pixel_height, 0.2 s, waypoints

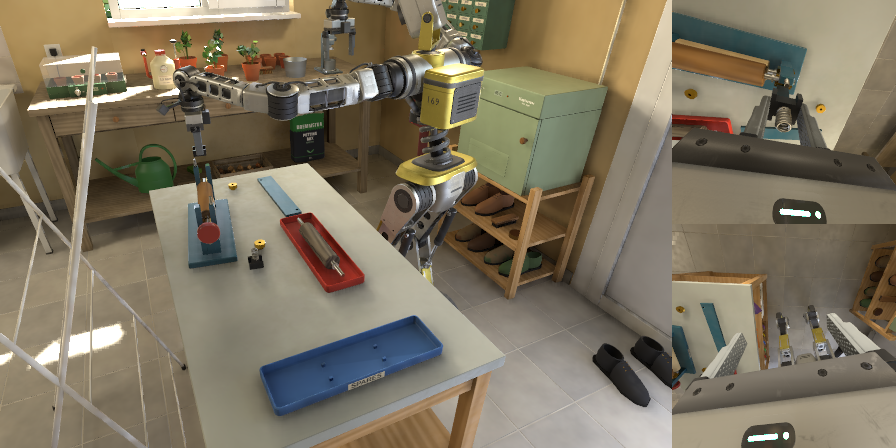R 12 308 1770, 0 100 0, 76 0 64, 110. L -417 499 1293, 1 100 0, -28 0 96, 36. Base. Camera 720, 0 51 86, 100 0 0

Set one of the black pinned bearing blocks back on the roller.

R338053412 L198149215500500501464 B500500500
